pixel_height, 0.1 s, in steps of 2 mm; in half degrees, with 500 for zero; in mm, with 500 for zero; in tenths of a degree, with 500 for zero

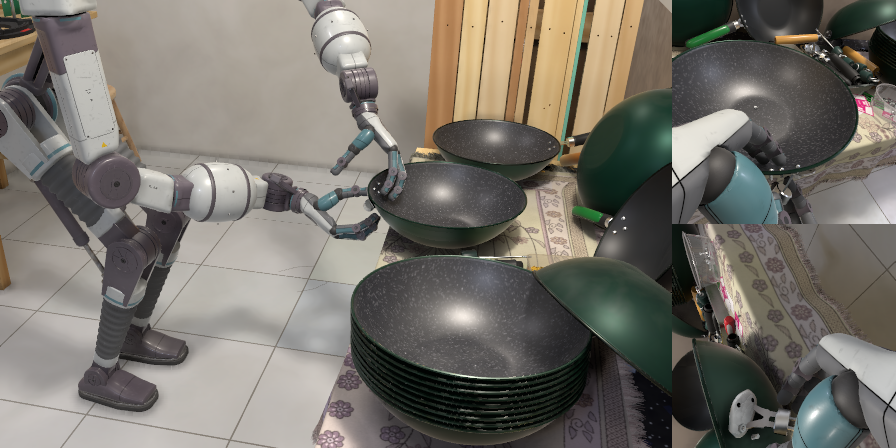R 89 761 1569, 93 -37 -3, 27 72 -64, 46, tips 21 25 153, 29 91 155, 6 91 154. L 79 703 1589, -40 75 -52, -91 -25 34, 118, tips 20 14 152, 30 -115 154, 6 -135 154. Base. Camera 1347, 1 46 89, 100 -2 0

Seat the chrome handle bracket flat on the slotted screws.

R367205293500500500496t500504500i500496500m500497500 L363179322500500500499t500500500i500500500 B500500500
